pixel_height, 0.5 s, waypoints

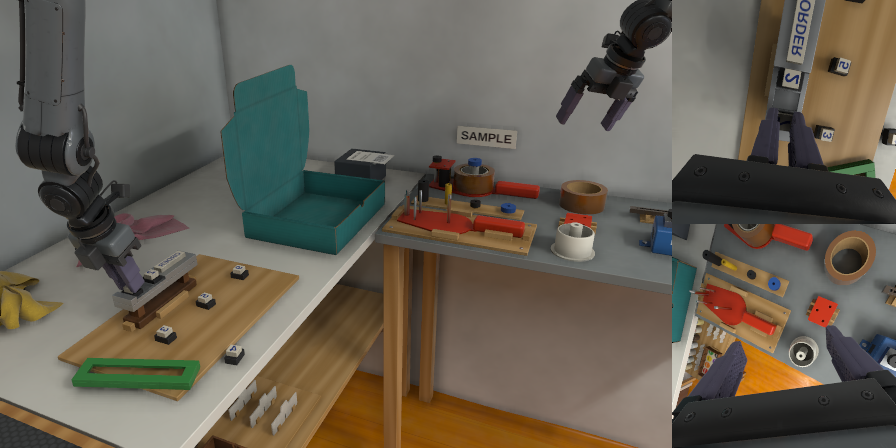R 497 323 1138, -25 91 32, 97 21 15, 94. L -374 497 843, 14 95 29, 91 0 -42, 17. Base. Camera 593, -2 43 90, 100 4 0

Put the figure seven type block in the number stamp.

R585118269 L128281095500500500513 B500500500
